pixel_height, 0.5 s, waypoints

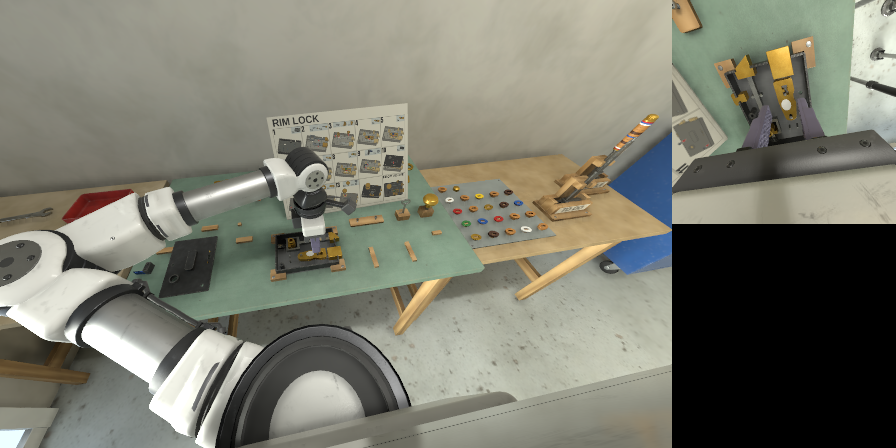R -55 475 342, 0 100 0, 17 0 -99, 37. Base. Head -10 50. Camera 549, 0 77 64, 100 0 0

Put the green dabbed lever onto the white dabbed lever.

R314240074500500500500 B515567500 E500500
